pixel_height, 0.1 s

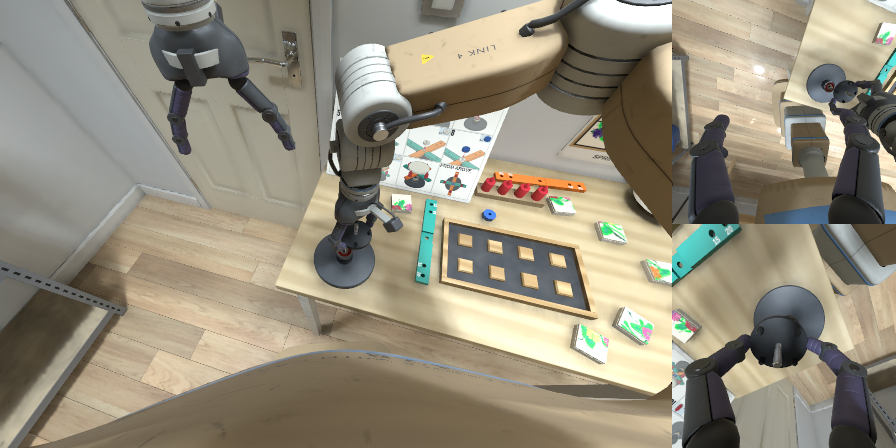R 38 461 266, 1 100 0, -75 0 -66, 61, tips 0 -45 146, 0 32 146. L -142 249 294, 0 100 0, 100 0 6, 126, tips 0 75 146, 0 -74 147. Base. Camera 587, 0 84 54, 100 0 0

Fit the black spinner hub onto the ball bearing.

R345236115501495501485t500519498i500473492 L235143337 B500500500
